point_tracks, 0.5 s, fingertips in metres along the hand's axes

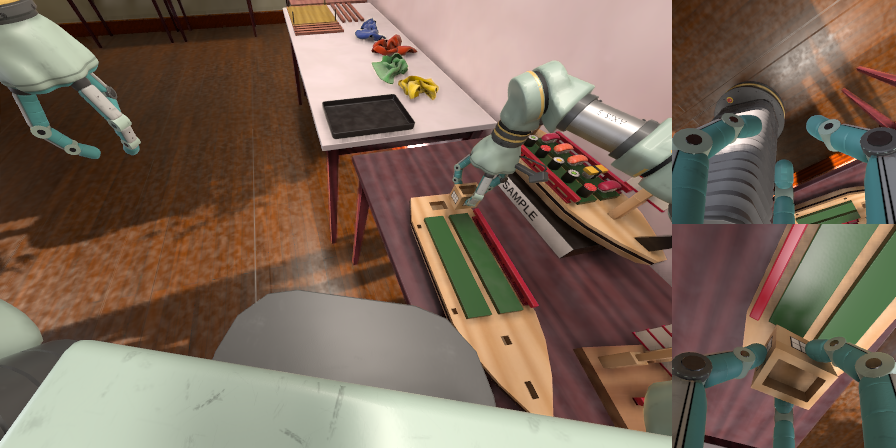R 333 -78 600, -2 60 80, -99 9 -9, 40, tips 0 -25 145, 26 14 146, -26 15 146. L -342 -127 373, 1 59 81, -15 -80 58, 46, tips 0 31 146, 26 -15 147, -27 -15 147. Base. Camera 586, 0 -59 -81
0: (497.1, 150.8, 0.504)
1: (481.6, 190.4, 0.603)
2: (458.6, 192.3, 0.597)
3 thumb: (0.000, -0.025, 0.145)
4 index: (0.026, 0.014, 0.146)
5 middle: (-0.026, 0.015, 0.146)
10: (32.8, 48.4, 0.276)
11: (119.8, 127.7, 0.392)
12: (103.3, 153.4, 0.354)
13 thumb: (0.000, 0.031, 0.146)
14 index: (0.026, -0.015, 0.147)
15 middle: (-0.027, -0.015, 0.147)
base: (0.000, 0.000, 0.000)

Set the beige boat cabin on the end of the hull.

0: (468.8, 152.6, 0.550)
1: (455.7, 189.3, 0.648)
2: (439.8, 190.7, 0.644)
3 thumb: (0.000, -0.016, 0.141)
4 index: (-0.012, 0.005, 0.125)
5 middle: (0.011, 0.007, 0.126)
10: (31.9, 48.4, 0.276)
11: (119.3, 127.9, 0.392)
12: (102.7, 153.6, 0.353)
13 thumb: (0.000, 0.031, 0.147)
14 index: (0.027, -0.016, 0.147)
15 middle: (-0.026, -0.016, 0.147)
